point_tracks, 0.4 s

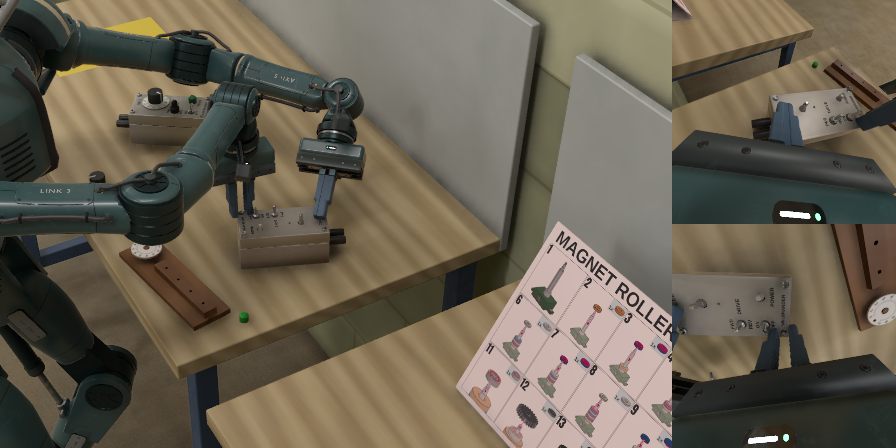R -161 -27 1890, -2 78 62, -92 23 -31, 15. L -26 -21 1883, -19 93 -30, -98 -15 16, 0. Base. Camera 1247, 2 -78 -63
0: (237.3, 148.2, 1.815)
1: (249.6, 204.5, 1.895)
2: (230.1, 209.0, 1.884)
10: (333.2, 145.2, 1.918)
11: (313.7, 209.6, 1.884)
12: (325.3, 211.3, 1.881)
base: (0.000, 0.000, 0.000)

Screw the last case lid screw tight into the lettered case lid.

0: (238.2, 147.1, 1.814)
1: (250.3, 203.6, 1.894)
2: (230.8, 208.1, 1.883)
10: (333.0, 148.6, 1.923)
11: (313.3, 213.2, 1.890)
12: (324.9, 215.1, 1.887)
